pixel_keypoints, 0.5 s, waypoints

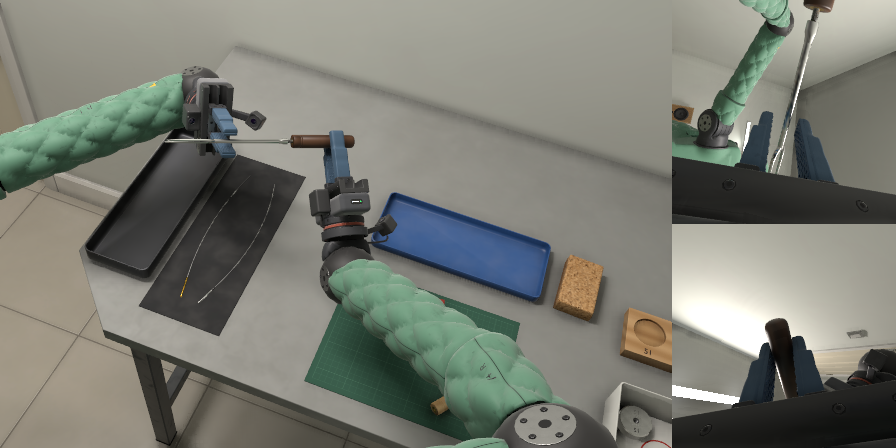R -4 -126 1089, -12 -98 15, -37 18 91, 18. L -156 -121 1030, 36 48 -80, 14 -88 -46, 24. Camera 1018, 9 -62 -78

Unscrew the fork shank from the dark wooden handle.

R506490499499373507494378492 L386252417396366484388377503
